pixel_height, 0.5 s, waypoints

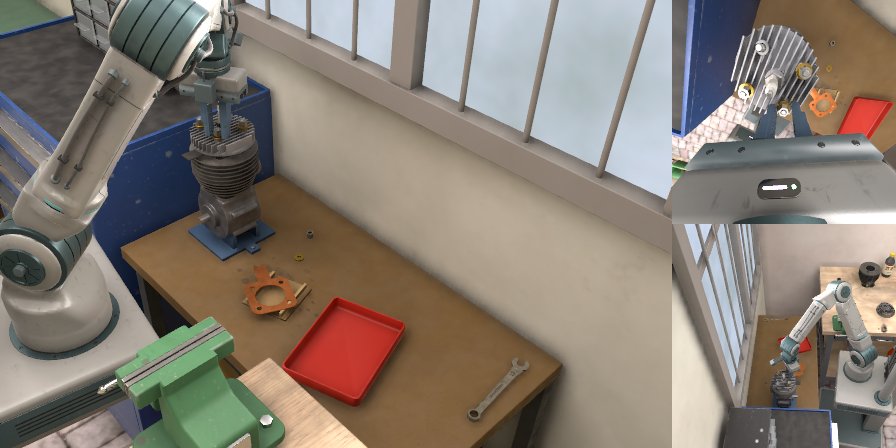R -206 666 1131, -1 100 0, 96 1 -27, 22. Base. Camera 943, 1 61 79, 100 -2 0

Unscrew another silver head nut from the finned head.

R217129277499629501500 B500500500
